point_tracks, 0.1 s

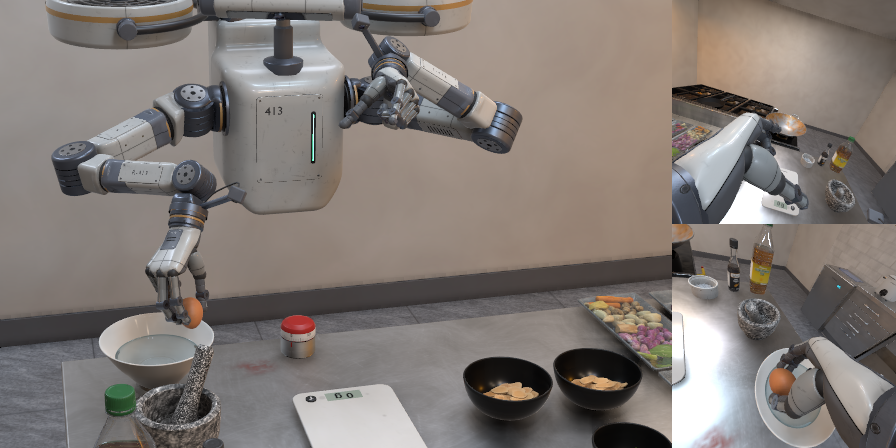R -239 144 1839, 22 95 23, -53 31 -79, 36, tips 15 19 124, 24 71 125, 6 71 125, -10 42 56, -22 42 51. L 56 -171 1855, -53 72 -46, -67 -2 74, 72, tips 15 12 123, 16 -105 124, 6 -44 75, -10 -40 66, -21 -39 60. Camera 1815, 2 -93 -38
0: (171.4, 241.3, 1.811)
1: (200.5, 303.9, 1.861)
2: (178.9, 316.6, 1.816)
3: (0.015, 0.019, 0.124)
4: (0.024, 0.071, 0.125)
5: (0.006, 0.071, 0.125)
6: (-0.010, 0.042, 0.056)
7: (-0.022, 0.042, 0.051)
10: (404.6, 72.8, 1.909)
11: (349.7, 121.3, 1.889)
12: (388.0, 118.7, 1.820)
13: (0.015, 0.012, 0.123)
14: (0.016, -0.105, 0.124)
15: (0.006, -0.044, 0.075)
16: (-0.010, -0.040, 0.066)
17: (-0.021, -0.039, 0.060)

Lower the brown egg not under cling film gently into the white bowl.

0: (149.1, 245.2, 1.812)
1: (172.8, 309.3, 1.859)
2: (156.4, 318.6, 1.826)
3: (0.016, 0.031, 0.122)
4: (0.023, 0.065, 0.125)
5: (0.006, 0.065, 0.123)
6: (-0.010, 0.042, 0.057)
7: (-0.021, 0.042, 0.051)
10: (404.5, 72.7, 1.910)
11: (349.7, 121.3, 1.889)
12: (387.9, 118.6, 1.821)
14: (0.015, -0.106, 0.124)
